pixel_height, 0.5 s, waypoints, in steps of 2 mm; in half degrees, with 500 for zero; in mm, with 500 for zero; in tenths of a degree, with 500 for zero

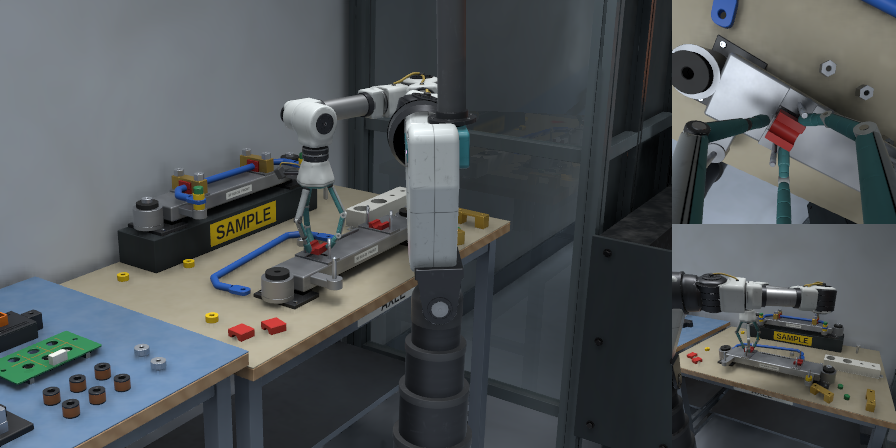R -45 734 2035, 0 100 0, 59 0 81, 42, tips 0 -27 199, 24 14 199, -24 14 200. Base. Camera 1648, 0 32 95, 100 0 0

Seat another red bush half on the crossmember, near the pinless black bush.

R316250449500501500485t500500500i486497497m513498497 B500500500
